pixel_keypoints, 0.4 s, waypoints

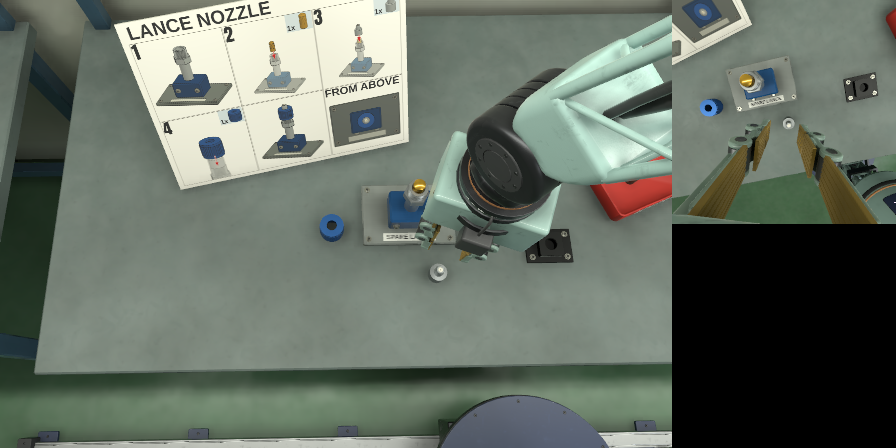R 163 25 763, -1 28 96, 94 32 -9, 46. Camera 894, 0 -30 -96

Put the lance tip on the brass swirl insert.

R623532620586551602625571602
